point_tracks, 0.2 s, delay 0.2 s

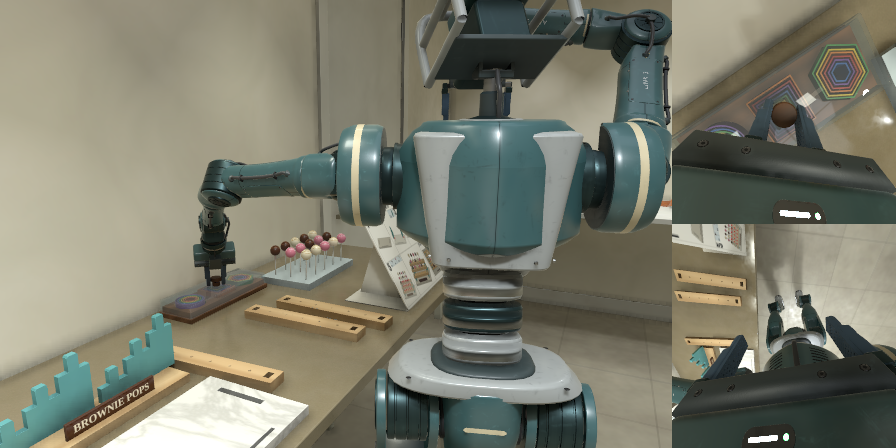R 296 -215 1083, 1 98 22, 98 3 -17, 110. L -347 162 1463, -9 82 57, 96 -8 26, 31. Base. Camera 527, -2 -98 -21
0: (476.3, 63.6, 1.057)
1: (442.5, 122.5, 1.095)
2: (505.3, 122.0, 1.072)
10: (213.0, 246.3, 1.395)
11: (223.9, 278.2, 1.470)
12: (205.9, 280.1, 1.457)
base: (0.000, 0.000, 0.000)

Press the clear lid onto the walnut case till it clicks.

0: (474.0, 63.9, 1.061)
1: (440.6, 122.7, 1.098)
2: (503.2, 122.0, 1.076)
10: (212.5, 247.4, 1.399)
11: (221.3, 279.5, 1.472)
12: (207.5, 280.9, 1.462)
